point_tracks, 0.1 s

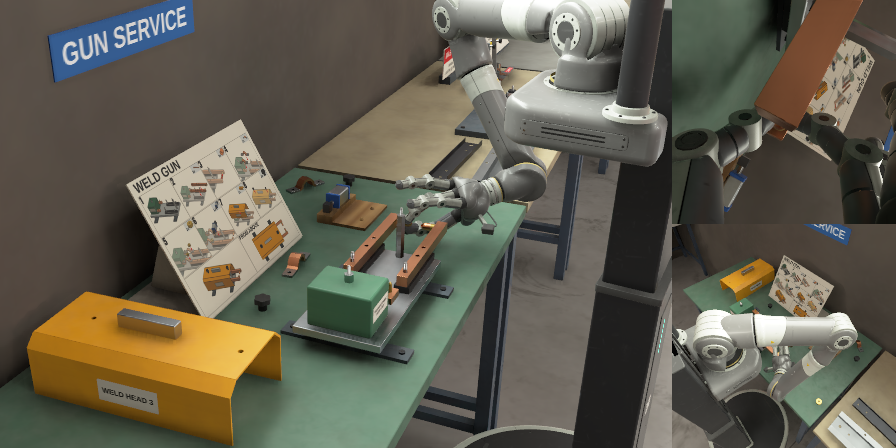R 169 -5 1843, -93 35 -13, -14 -64 -76, 9, tips 0 -20 175, 30 95 177, 0 13 177, -30 94 176. Base. Camera 851, 0 -91 -42
0: (461.7, 201.7, 1.858)
1: (412.4, 224.8, 1.854)
2: (411.5, 216.3, 1.832)
3: (0.000, -0.020, 0.175)
4: (0.030, 0.095, 0.177)
5: (0.000, 0.013, 0.177)
6: (-0.030, 0.094, 0.176)
base: (0.000, 0.000, 0.000)

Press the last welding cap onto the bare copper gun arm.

0: (463.1, 201.6, 1.857)
1: (413.6, 223.4, 1.850)
2: (413.0, 217.6, 1.834)
3: (0.000, 0.001, 0.167)
5: (0.000, -0.016, 0.162)
6: (-0.030, 0.094, 0.177)
